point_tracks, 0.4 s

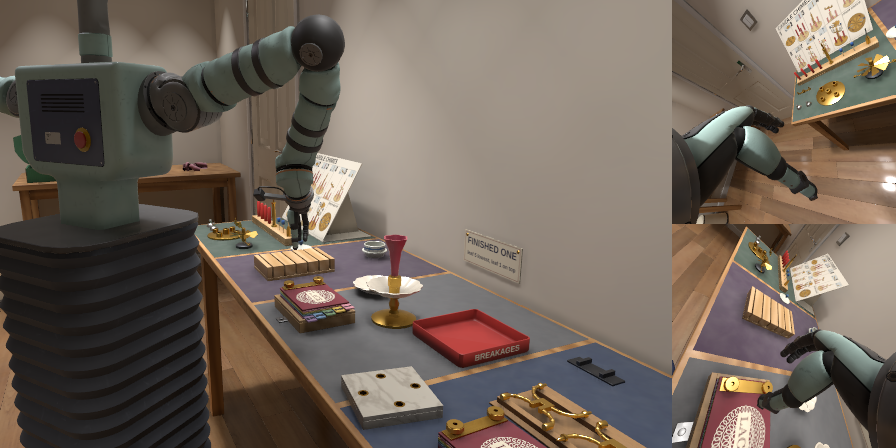R -87 39 1259, 0 97 23, 12 -23 97, 60, tips 13 3 104, 18 76 105, 3 76 105. L -681 -215 1722, 0 97 22, -49 20 -85, 81, tips 13 10 103, 18 -89 104, 3 -90 105. Base. Camera 1289, 0 -97 -23
0: (296.6, 188.6, 1.232)
1: (294.0, 244.3, 1.220)
2: (300.5, 235.4, 1.298)
3: (0.013, 0.003, 0.104)
4: (0.018, 0.076, 0.105)
5: (0.003, 0.076, 0.105)
10: (116.8, 116.7, 1.696)
11: (106.8, 156.7, 1.680)
12: (133.0, 153.9, 1.765)
13: (0.013, 0.010, 0.103)
14: (0.018, -0.089, 0.104)
15: (0.003, -0.090, 0.105)
base: (0.000, 0.000, 0.000)

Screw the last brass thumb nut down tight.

done
